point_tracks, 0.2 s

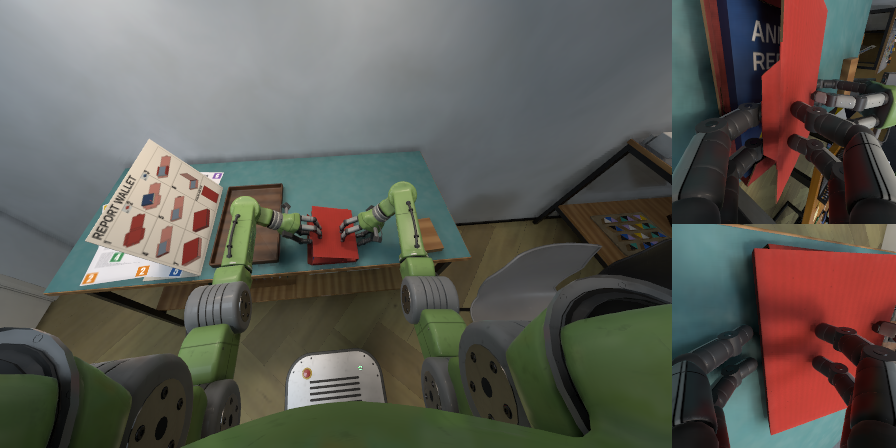R 57 49 828, -55 52 65, -83 -25 -51, 58, tips 19 -37 147, 18 37 147, -18 37 146, -18 -37 146. L -68 36 804, 78 29 56, 62 -51 -60, 9, tips 18 13 145, 18 -12 144, -18 -10 144, -18 11 144. Base. Head -5 55. Camera 742, 0 -57 -82
0: (371.9, 219.0, 0.750)
1: (358.6, 238.5, 0.848)
2: (341.8, 233.8, 0.808)
3: (0.019, -0.037, 0.147)
4: (0.018, 0.037, 0.147)
5: (-0.018, 0.037, 0.146)
6: (-0.018, -0.037, 0.146)
10: (285.9, 223.4, 0.737)
11: (318.3, 231.1, 0.796)
12: (313.7, 235.0, 0.813)
13: (0.018, 0.013, 0.145)
14: (0.018, -0.012, 0.144)
15: (-0.018, -0.010, 0.144)
16: (-0.018, 0.011, 0.144)
base: (0.000, 0.000, 0.000)
head: (-0.088, 0.959)

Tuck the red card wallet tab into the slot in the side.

0: (371.8, 219.3, 0.751)
1: (358.6, 238.8, 0.849)
2: (341.5, 234.0, 0.809)
3: (0.019, -0.039, 0.147)
5: (-0.018, 0.037, 0.147)
10: (285.1, 224.0, 0.740)
11: (319.4, 229.6, 0.790)
12: (312.3, 236.1, 0.819)
13: (0.018, 0.024, 0.146)
14: (0.018, -0.024, 0.146)
15: (-0.018, -0.022, 0.145)
16: (-0.018, 0.026, 0.145)
head: (-0.090, 0.959)
